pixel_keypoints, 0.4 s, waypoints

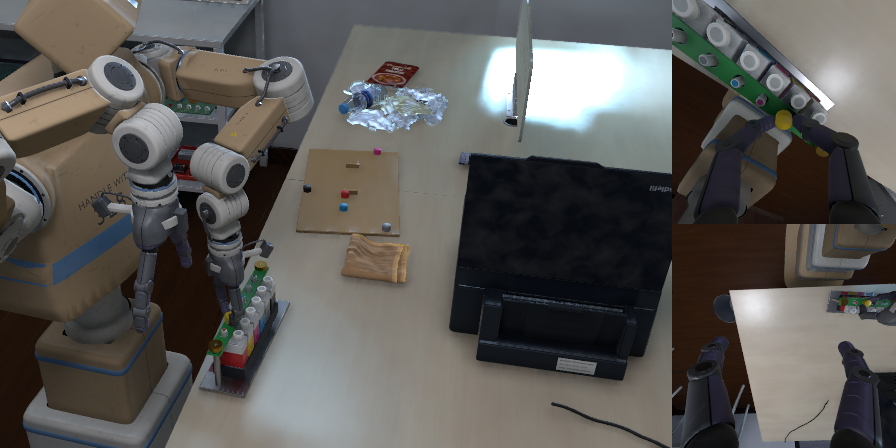R -236 89 1153, -2 84 55, 25 -53 81, 126, tips 0 -74 146, 0 74 147. L -195 165 1530, -2 84 55, 47 49 -73, 17, tips 0 17 146, 0 -16 147. Base. Camera 1094, 2 -84 -55

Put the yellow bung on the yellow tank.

Rt500500500i500500500 L390556501396639504392629497t500499500i500503499 B500500500
